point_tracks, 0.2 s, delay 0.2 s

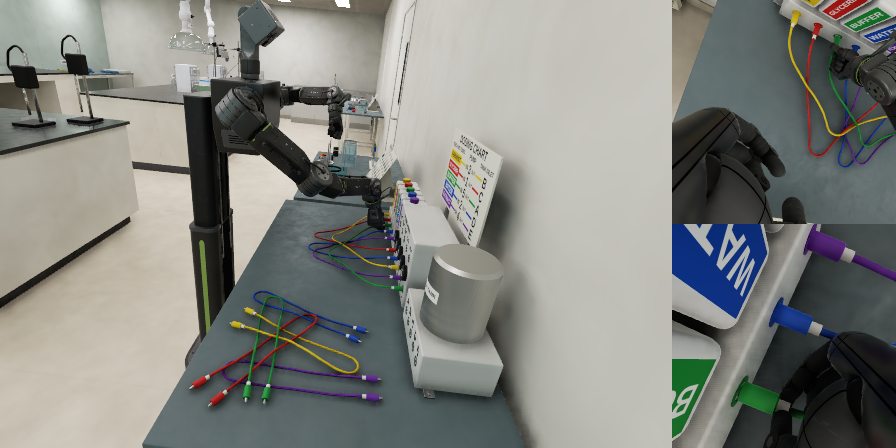R 198 8 1462, 39 36 85, -12 93 -34, 0, tips 14 32 90, 16 45 92, 6 38 53, -9 36 47, -18 35 43. L -15 -384 1481, -35 63 -69, -36 -77 -52, 10, tips 15 -23 91, 14 -56 92, 5 -36 62, -9 -34 55, -18 -33 50. Base. Camera 628, 9 -91 -41
0: (374.2, 214.0, 1.360)
1: (382.8, 222.7, 1.465)
2: (382.5, 227.2, 1.458)
3: (0.014, 0.032, 0.090)
4: (0.016, 0.045, 0.092)
5: (0.006, 0.038, 0.053)
6: (-0.009, 0.036, 0.047)
7: (-0.018, 0.035, 0.043)
10: (341.2, 119.7, 1.563)
11: (330.2, 128.7, 1.473)
12: (332.9, 135.1, 1.488)
13: (0.015, -0.023, 0.091)
14: (0.014, -0.056, 0.092)
15: (0.005, -0.036, 0.062)
16: (-0.009, -0.034, 0.055)
17: (-0.018, -0.033, 0.050)
base: (0.000, 0.000, 0.000)

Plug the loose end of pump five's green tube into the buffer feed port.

0: (377.4, 213.9, 1.358)
1: (385.8, 222.6, 1.463)
2: (385.5, 227.1, 1.456)
3: (0.016, 0.043, 0.084)
4: (0.018, 0.032, 0.084)
5: (0.005, 0.038, 0.053)
6: (-0.009, 0.035, 0.047)
7: (-0.018, 0.034, 0.043)
10: (341.5, 119.9, 1.564)
11: (330.5, 128.8, 1.473)
12: (333.1, 135.3, 1.489)
13: (0.015, -0.023, 0.090)
17: (-0.017, -0.033, 0.049)
